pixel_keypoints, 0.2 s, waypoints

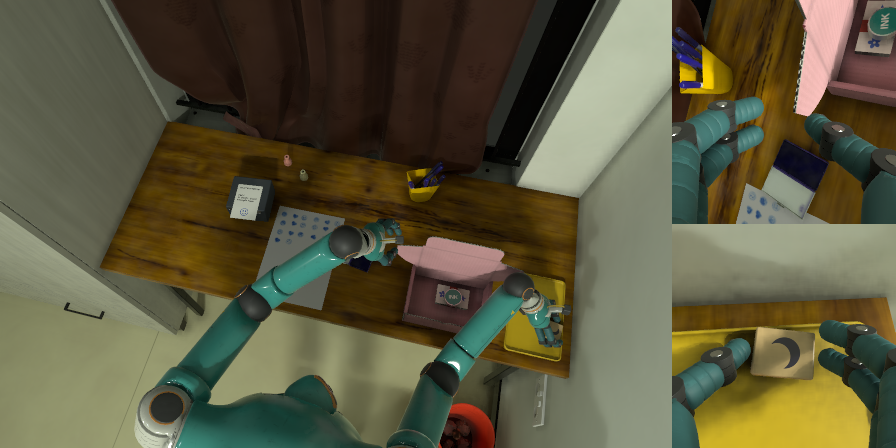R 590 284 1369, 62 56 55, -29 82 -50, 50, tips 0 -34 145, 12 33 147, -12 33 146. L 146 44 1292, 53 2 85, 1 100 -3, 29, tips 0 24 145, 12 -23 146, -12 -23 146. Base. Camera 2242, -4 -43 -90

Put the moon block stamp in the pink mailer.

R699625500718640498716672502t500504500i500495500m500495500 L534525500556541500556508500t500501500i500500500m500500500 B500500500
